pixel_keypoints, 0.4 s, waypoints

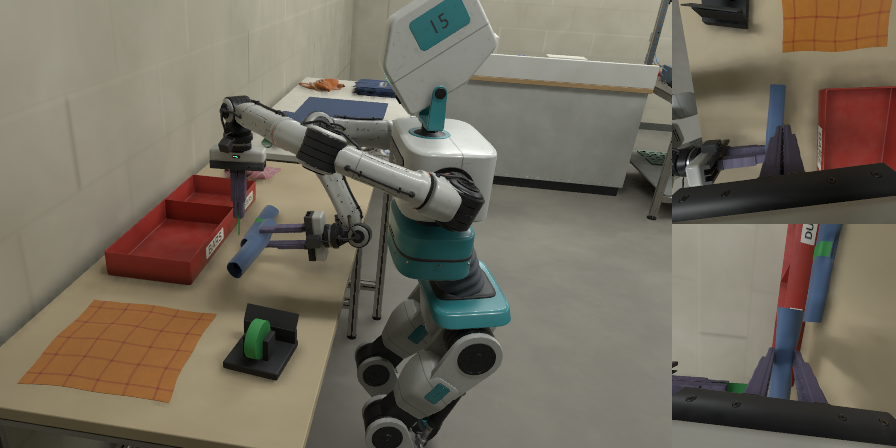R -191 36 1552, -98 2 18, 9 91 40, 31. L -243 -29 1426, -6 92 40, -100 -7 1, 2. Base. Camera 770, 5 -91 -42

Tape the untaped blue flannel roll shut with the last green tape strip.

R472517500428507501431529499 L401420533396484535407487532
